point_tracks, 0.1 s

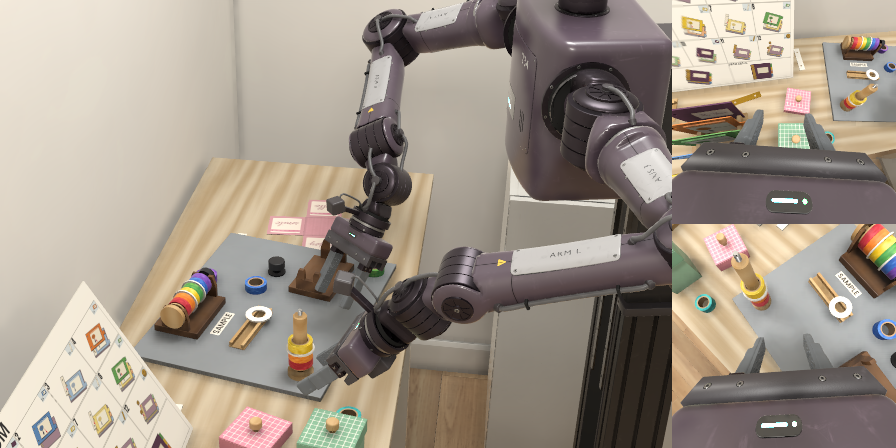R -3 119 1917, -43 89 13, -63 -40 67, 55. L -26 205 1556, -66 47 59, 38 -46 80, 58. Base. Camera 1171, 1 -86 -50
0: (363.9, 229.8, 1.902)
1: (347.4, 302.1, 1.892)
2: (319.9, 282.8, 1.942)
10: (375.0, 334.8, 1.486)
11: (327.3, 355.1, 1.587)
12: (305.0, 386.9, 1.525)
base: (0.000, 0.000, 0.000)

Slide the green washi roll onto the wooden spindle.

0: (374.5, 219.7, 1.945)
1: (357.4, 290.1, 1.936)
2: (331.1, 271.2, 1.987)
10: (374.9, 335.0, 1.486)
11: (327.3, 355.3, 1.587)
12: (305.0, 387.1, 1.525)
